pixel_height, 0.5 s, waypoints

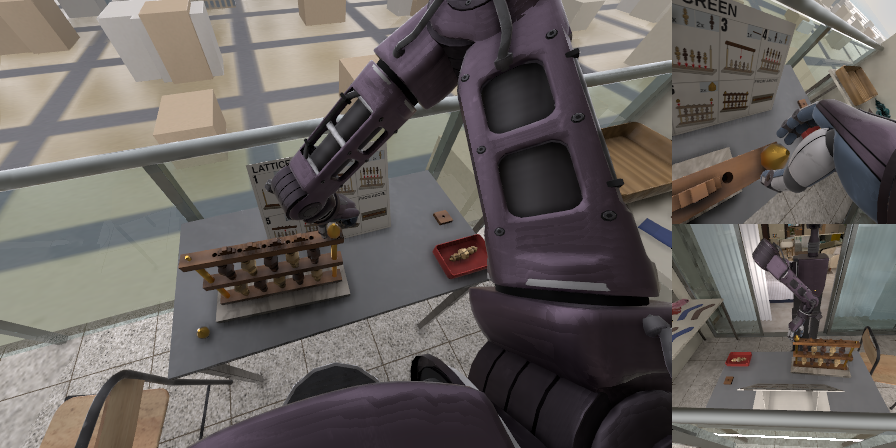R -6 436 304, -6 100 -6, 68 9 73, 41, tips 13 12 105, 20 67 105, 6 66 105, -8 34 55, -18 33 50. Base. Head -15 54. Camera 722, 0 81 58, 100 0 0

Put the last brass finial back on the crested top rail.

R327238327500475500499t500500500i500500500m500500500l500500500 B500500500
